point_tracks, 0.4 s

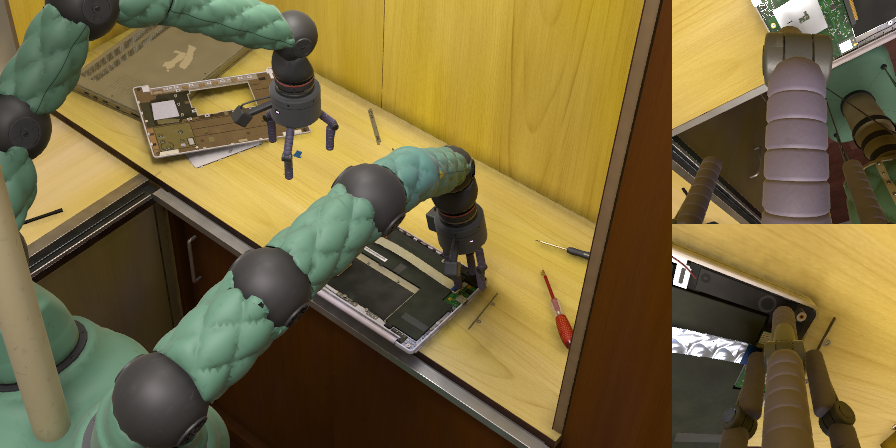R 234 93 1946, 21 74 64, 93 -35 10, 33. L -66 -116 1899, 0 72 69, 74 46 -49, 102. Camera 1450, -1 -72 -69
0: (459.8, 225.4, 1.870)
1: (455.4, 282.0, 1.943)
2: (483.5, 271.2, 1.949)
10: (294.3, 98.3, 1.816)
11: (322.8, 170.7, 1.869)
12: (270.6, 139.6, 1.929)

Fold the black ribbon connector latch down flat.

0: (460.0, 217.2, 1.849)
1: (444.7, 278.9, 1.921)
2: (494.5, 259.8, 1.930)
10: (294.3, 98.4, 1.816)
11: (322.9, 170.7, 1.869)
12: (270.6, 139.6, 1.929)
